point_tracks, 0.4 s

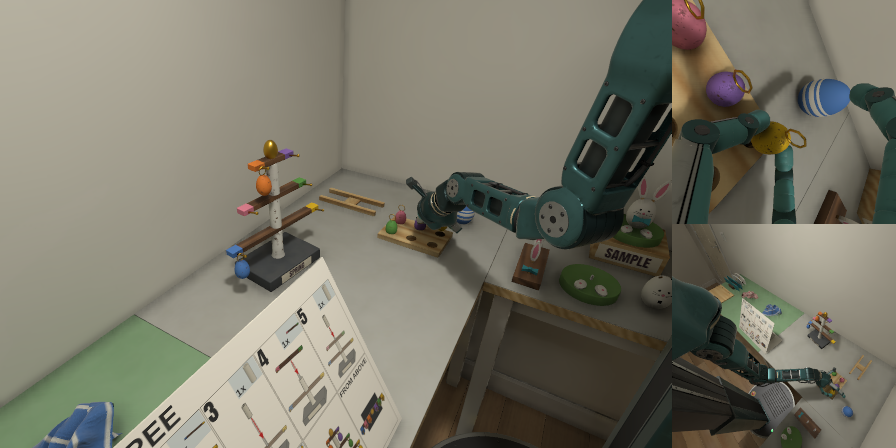R 280 -18 1086, 34 16 93, 92 -27 -29, 64, tips 0 -24 153, 62 36 153, -22 12 154. Base. Camera 617, 1 -85 -53
0: (437.2, 207.3, 0.974)
1: (426.5, 220.3, 1.098)
2: (458.4, 211.6, 1.073)
3: (0.000, -0.024, 0.153)
4: (0.062, 0.036, 0.153)
5: (-0.022, 0.012, 0.154)
base: (0.000, 0.000, 0.000)

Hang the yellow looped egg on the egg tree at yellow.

0: (435.8, 206.7, 0.968)
1: (426.6, 220.0, 1.089)
2: (452.8, 211.9, 1.071)
3: (0.000, -0.017, 0.151)
5: (-0.012, 0.006, 0.150)
